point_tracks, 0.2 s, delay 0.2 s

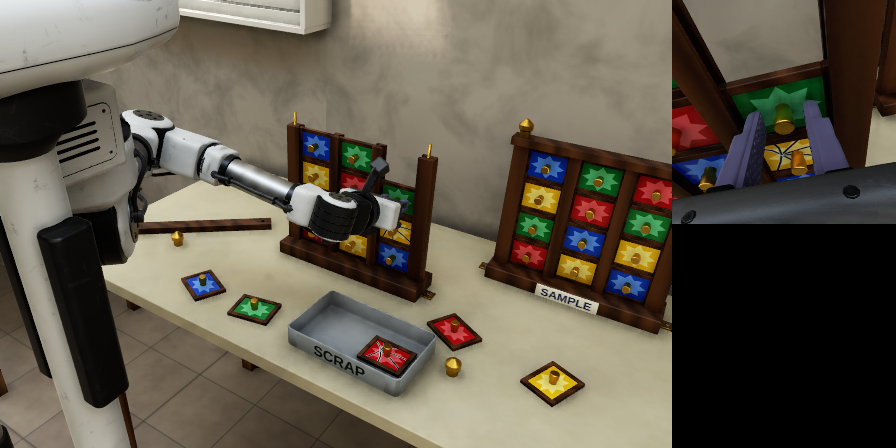R 110 -41 1106, 51 -13 85, 84 28 -46, 31. Base. Camera 697, 2 -87 -49
0: (363.2, 208.8, 1.004)
1: (380.7, 198.2, 1.117)
2: (404.5, 205.3, 1.094)
base: (0.000, 0.000, 0.000)

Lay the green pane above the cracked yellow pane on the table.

0: (363.2, 208.6, 1.003)
1: (387.8, 200.1, 1.110)
2: (397.2, 202.9, 1.101)
